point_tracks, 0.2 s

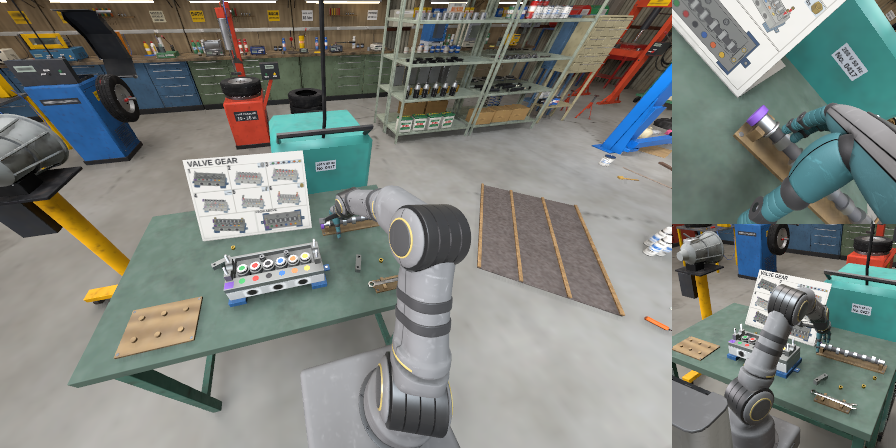R -1 9 806, 0 74 68, -24 -66 71, 81, tips 12 -10 103, 20 89 104, 5 90 105. Base. Camera 652, 0 -72 -70
0: (334.7, 198.5, 0.725)
1: (338.3, 235.2, 0.771)
2: (331.6, 216.7, 0.842)
3: (0.012, -0.010, 0.103)
4: (0.020, 0.089, 0.104)
5: (0.005, 0.090, 0.105)
base: (0.000, 0.000, 0.000)

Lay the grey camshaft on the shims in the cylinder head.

0: (338.6, 194.5, 0.731)
1: (341.7, 230.6, 0.779)
2: (335.0, 213.2, 0.847)
3: (0.012, -0.004, 0.104)
4: (0.020, 0.078, 0.105)
5: (0.005, 0.083, 0.105)
